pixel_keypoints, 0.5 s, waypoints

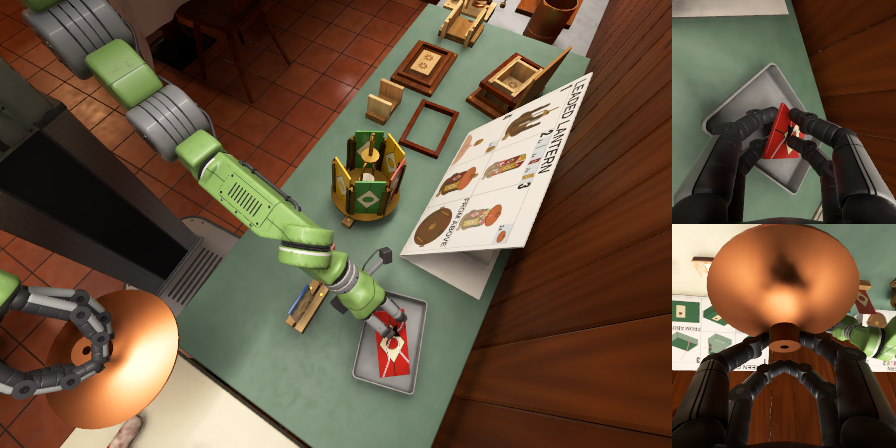R -273 147 359, 60 55 58, 39 -83 39, 25, tips 18 -20 146, 18 21 146, -18 5 145, -18 -5 145. L 107 184 623, 61 60 52, 37 37 -86, 9, tips 18 12 146, 18 -13 148, -18 -13 147, -18 11 146. Base. Camera 703, -1 -42 -91

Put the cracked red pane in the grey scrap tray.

R129630498246714506265675490t500532483i500455473m500461469r500539469 L518587498558642494549626502t500501500i500499500m500499500r500502501 B500500500
